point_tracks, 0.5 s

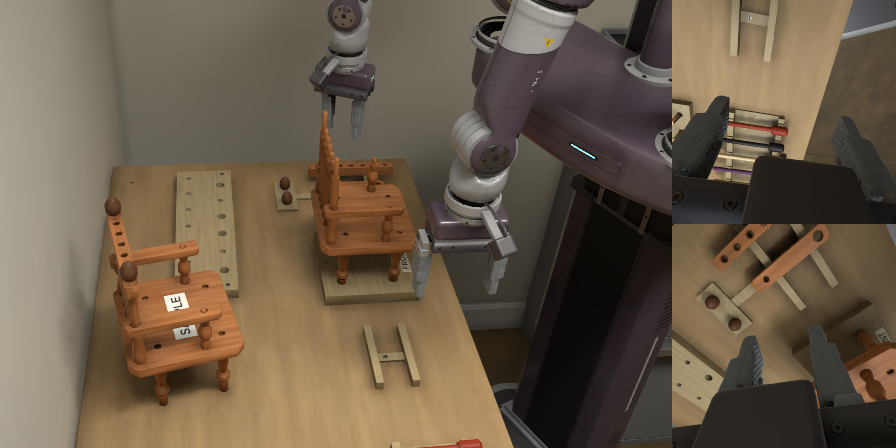R 11 -174 1453, -4 79 61, 94 24 -24, 42. L 161 80 1095, -7 79 61, 99 -3 14, 90. Base. Camera 925, 6 -79 -61
0: (344.7, 65.1, 1.381)
1: (325.0, 122.5, 1.461)
2: (357.6, 129.7, 1.446)
10: (468.6, 211.1, 1.022)
11: (493.0, 280.3, 1.103)
12: (414.2, 283.5, 1.087)
base: (0.000, 0.000, 0.000)

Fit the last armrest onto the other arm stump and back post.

0: (343.9, 87.7, 1.439)
1: (332.7, 137.0, 1.534)
2: (347.6, 153.5, 1.491)
10: (468.8, 210.9, 1.022)
11: (493.2, 280.2, 1.103)
12: (414.4, 283.4, 1.088)
base: (0.000, 0.000, 0.001)
